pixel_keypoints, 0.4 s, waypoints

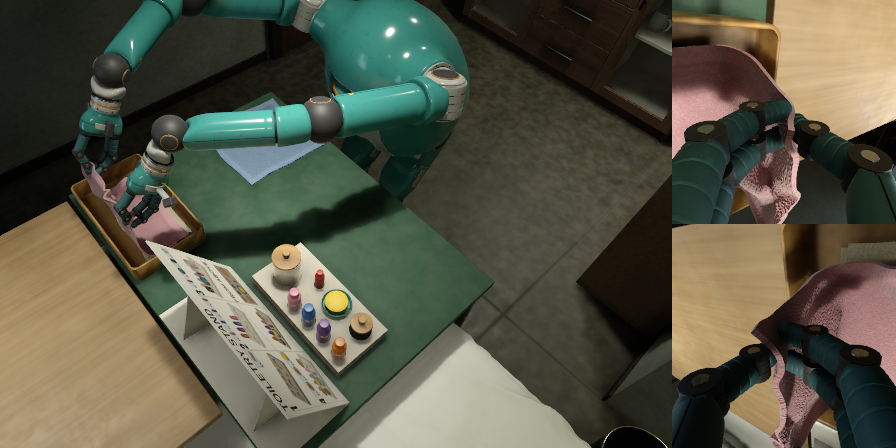R -564 -129 1172, -37 84 39, 64 -8 76, 0, tips 0 -7 146, 12 3 147, -12 4 147. L -444 -11 1094, -53 70 48, -54 16 -83, 0, tips 0 8 145, 12 -3 146, -12 -3 147. Base. Camera 1057, 5 -58 -81

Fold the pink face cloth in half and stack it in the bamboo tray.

R267348504250418499262419504t500524487i500482491m500481490 L314433502290496501298494501t500479488i500516492m500518490 B500500500
